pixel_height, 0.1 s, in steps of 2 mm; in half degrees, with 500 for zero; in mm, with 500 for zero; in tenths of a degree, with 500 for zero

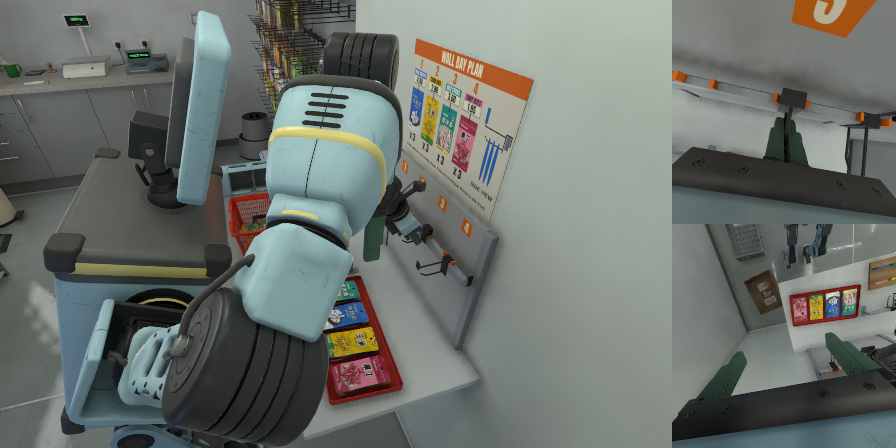R 27 302 406, 0 100 1, -30 -1 96, 110. L 215 610 757, 51 84 16, 30 0 -95, 3. Base. Camera 1674, 0 59 80, 100 0 0

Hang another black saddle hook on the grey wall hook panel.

R355224686 L415241526500500500497
